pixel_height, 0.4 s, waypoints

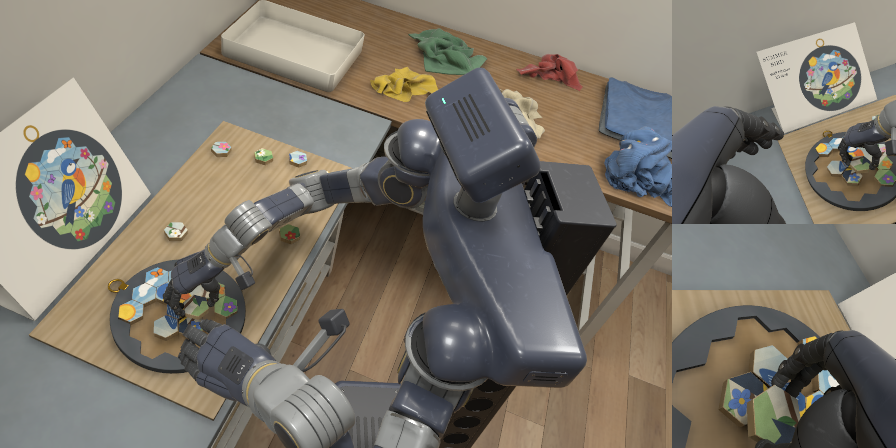R -157 1050 707, 1 100 0, -95 1 -32, 44, tips 15 14 124, 24 73 126, 6 73 126, -10 42 57, -22 41 52. L -40 738 428, 1 87 50, 89 21 -39, 96, tips 15 12 123, 21 -106 124, 4 -106 125, -13 -107 122, -28 -104 102. Base. Camera 1122, 10 73 67, 99 -13 0

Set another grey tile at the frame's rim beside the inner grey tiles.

R176336059500520501485t501508499i499496499m500496499r500500500l501499501 L237350384 B499500500
